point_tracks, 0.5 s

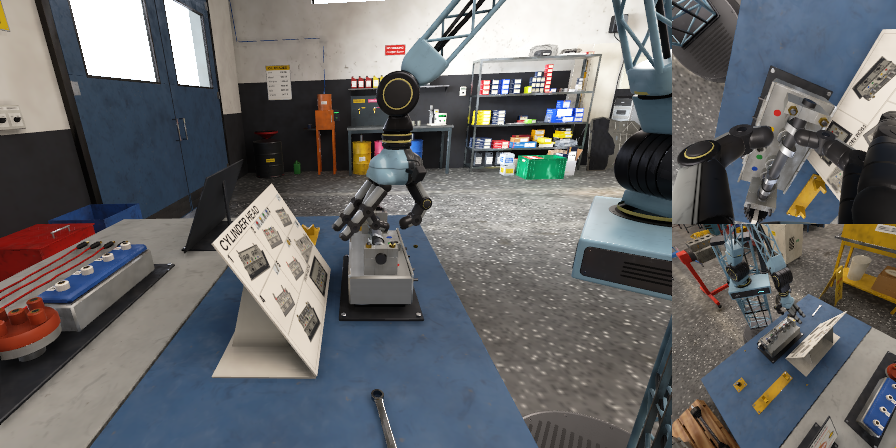R 129 9 765, 3 94 33, -96 12 -25, 24, tips 0 -25 158, 30 123 159, 0 23 160, -30 122 159. Base. Camera 465, -3 -94 -33
0: (394.8, 173.2, 0.725)
1: (402.5, 225.7, 0.770)
2: (384.0, 228.1, 0.759)
3: (0.000, -0.025, 0.158)
4: (0.030, 0.123, 0.159)
5: (0.000, 0.023, 0.160)
6: (-0.030, 0.122, 0.159)
base: (0.000, 0.000, 0.000)

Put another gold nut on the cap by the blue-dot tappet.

0: (406.5, 160.3, 0.849)
1: (413.4, 207.0, 0.887)
2: (395.8, 207.1, 0.890)
4: (0.030, 0.125, 0.156)
6: (-0.030, 0.126, 0.156)
